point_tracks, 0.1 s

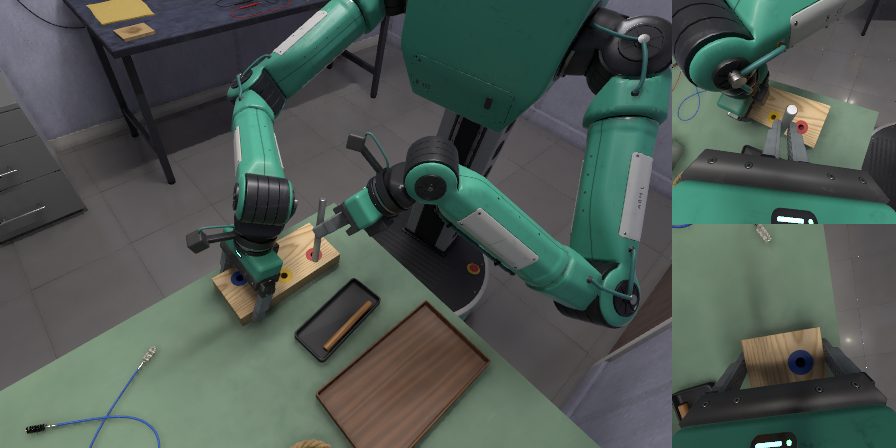R -169 122 667, -30 76 58, -64 -61 46, 100. L -20 8 624, -71 39 58, 47 -35 81, 11. Camera 617, 7 -64 -76
0: (252.2, 242.5, 0.597)
1: (258.9, 315.5, 0.639)
2: (223.7, 268.9, 0.694)
10: (379.3, 196.8, 0.554)
11: (327.7, 224.3, 0.636)
12: (318.6, 230.8, 0.612)

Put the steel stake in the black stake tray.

0: (252.2, 242.6, 0.597)
1: (257.4, 313.5, 0.641)
2: (225.2, 270.9, 0.692)
10: (381.2, 196.8, 0.551)
11: (328.0, 229.6, 0.625)
12: (321.4, 232.2, 0.609)
